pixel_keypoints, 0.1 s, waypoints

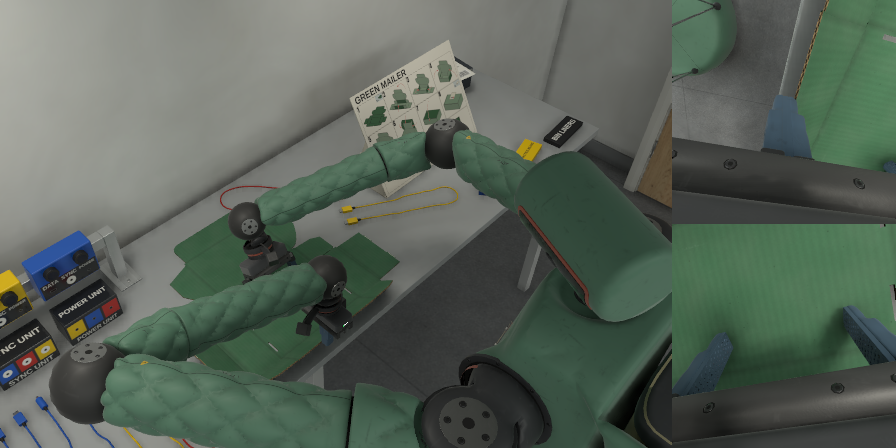R -135 172 1634, 33 86 40, -71 50 -50, 110. L -19 253 1492, 1 71 71, -70 -49 51, 0. Base. Camera 1296, 0 -71 -71

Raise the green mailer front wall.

R426547503465586504424633502 L481606503478650504487661502 B500500500
